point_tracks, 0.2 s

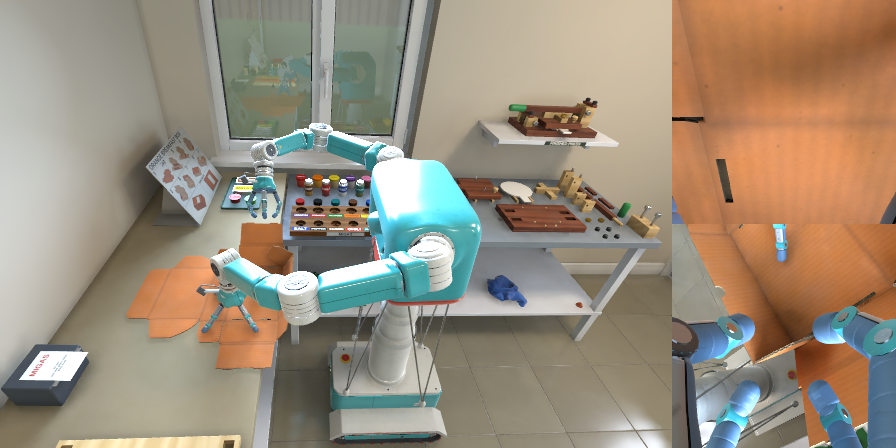R -241 -32 1196, 2 100 -7, -18 8 98, 49, tips 0 -31 123, 31 0 123, 0 31 123, -31 0 123. L -313 284 1109, -4 81 58, -74 -42 53, 126, tips 0 105 99, 105 0 98, 0 -105 99, -105 0 99. Base. Camera 877, 5 -81 -58
0: (263.3, 178.3, 1.205)
1: (263.4, 212.4, 1.163)
2: (263.8, 214.5, 1.230)
3: (0.000, -0.031, 0.123)
4: (0.031, 0.000, 0.123)
5: (0.000, 0.031, 0.123)
6: (-0.031, 0.000, 0.123)
10: (229.9, 286.7, 1.040)
11: (221.5, 301.4, 1.148)
12: (249.1, 327.3, 1.071)
13: (0.000, 0.105, 0.099)
14: (0.105, 0.000, 0.098)
15: (0.000, -0.105, 0.099)
16: (-0.105, 0.000, 0.099)
base: (0.000, 0.000, 0.000)

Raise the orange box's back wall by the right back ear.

0: (252.2, 182.7, 1.180)
1: (255.8, 219.5, 1.168)
2: (253.4, 217.5, 1.226)
3: (0.000, -0.027, 0.123)
4: (0.027, 0.000, 0.123)
5: (0.000, 0.027, 0.123)
6: (-0.027, 0.000, 0.123)
10: (230.4, 290.2, 1.047)
11: (223.5, 305.2, 1.156)
12: (250.5, 330.4, 1.075)
13: (0.000, 0.104, 0.099)
14: (0.103, 0.000, 0.100)
15: (0.000, -0.107, 0.096)
16: (-0.107, 0.000, 0.097)
